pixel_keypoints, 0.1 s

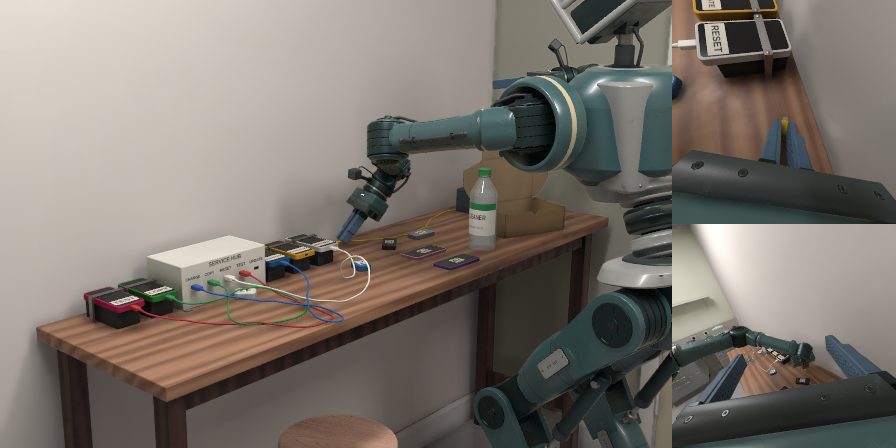R 403 -324 2163, -97 13 -20, -22 -19 96, 110. L 19 31 2179, -58 81 -3, -37 -23 90, 9. Base. Camera 599, 0 -97 -25

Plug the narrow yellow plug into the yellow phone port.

R716286500 L539444487507503489510506492 B500500500
